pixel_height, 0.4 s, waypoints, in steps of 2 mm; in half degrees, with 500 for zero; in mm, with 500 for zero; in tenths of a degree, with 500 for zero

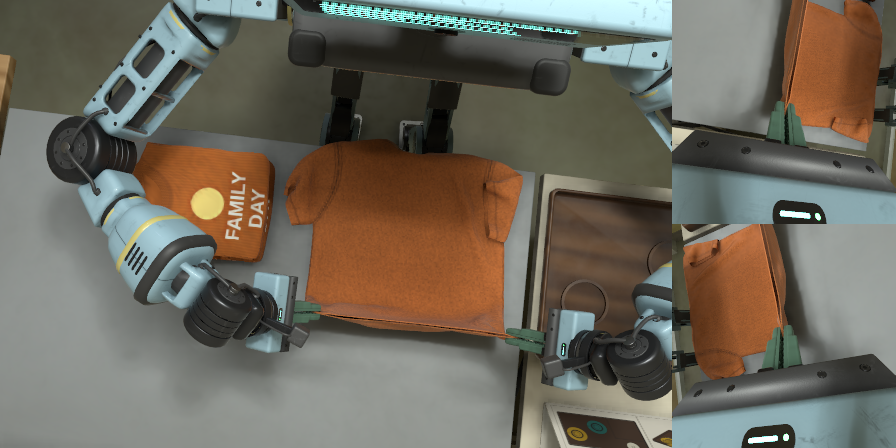R -35 1057 -19, 57 82 -1, -12 7 -99, 3. L 287 1052 -59, -57 81 13, 12 -7 99, 2. Base. Camera 2002, 0 99 11, 100 0 0

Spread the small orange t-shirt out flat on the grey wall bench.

R311311462499500500502 L511336465499501500498 B500500500
